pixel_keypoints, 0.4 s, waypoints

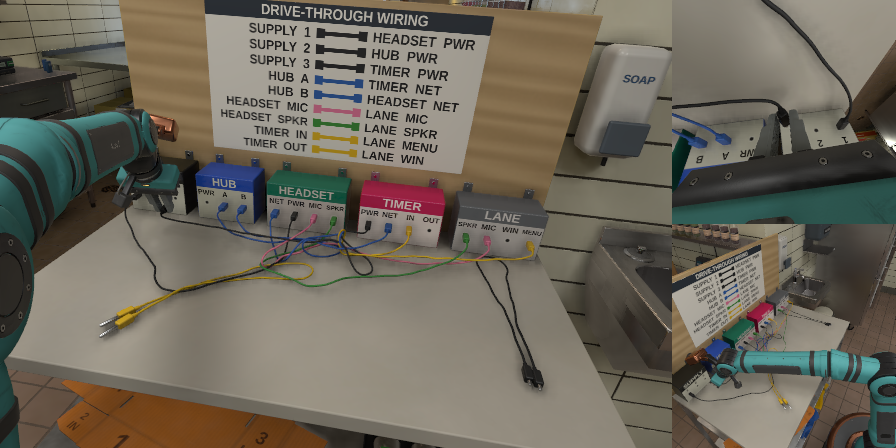R -385 -41 960, -5 54 84, -100 -6 -2, 16. Base. Camera 490, 6 -89 -46

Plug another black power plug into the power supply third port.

R311413547335464540327463543 B500500500
